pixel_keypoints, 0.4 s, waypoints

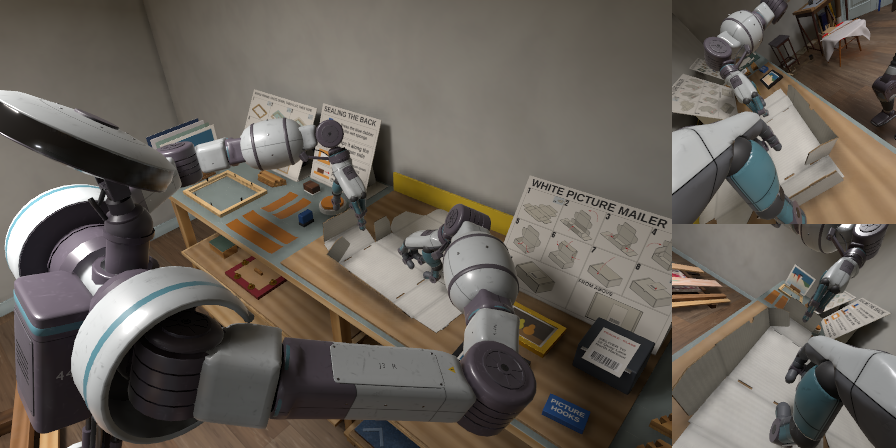R 231 134 1314, 5 79 61, -63 -45 64, 21, tips 24 29 133, 25 86 136, 9 54 93. L 41 -27 1442, 1 75 66, -63 -51 58, 68, tips 21 3 154, 21 -118 155, 9 -54 93. Base. Camera 938, -9 -82 -57

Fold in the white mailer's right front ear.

R586511459587566466579556463t500501500i500501499m500500500 L523432474514475474536494464t500501500i500500500m500500500 B500500500
